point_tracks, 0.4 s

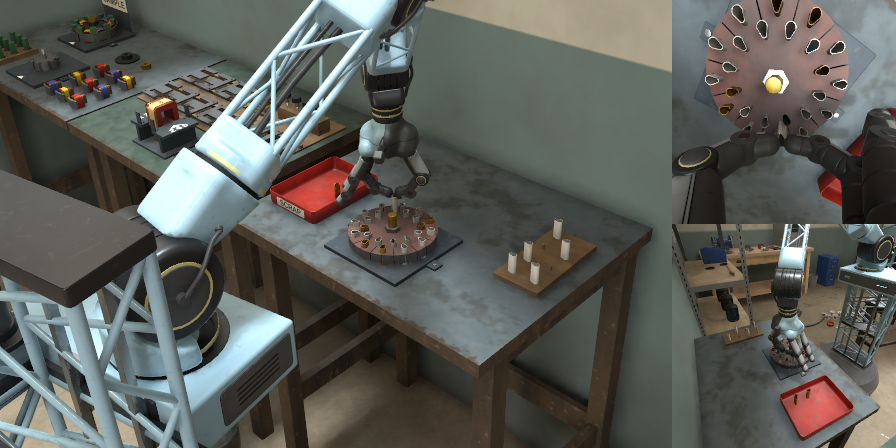R 116 -59 1749, 9 84 54, -95 -9 31, 4, tips 0 -17 158, 30 102 174, 0 10 160, -30 106 171. Camera 1814, -7 -84 -54
0: (388.4, 141.7, 1.684)
1: (397.5, 194.5, 1.745)
2: (386.3, 193.5, 1.753)
3: (0.000, -0.017, 0.158)
4: (0.030, 0.102, 0.174)
5: (0.000, 0.010, 0.160)
6: (-0.030, 0.106, 0.171)

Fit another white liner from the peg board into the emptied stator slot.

0: (386.4, 148.0, 1.666)
1: (394.4, 196.0, 1.742)
2: (384.9, 194.8, 1.748)
3: (0.000, -0.008, 0.153)
4: (0.030, 0.108, 0.169)
5: (0.000, -0.004, 0.152)
6: (-0.030, 0.109, 0.170)
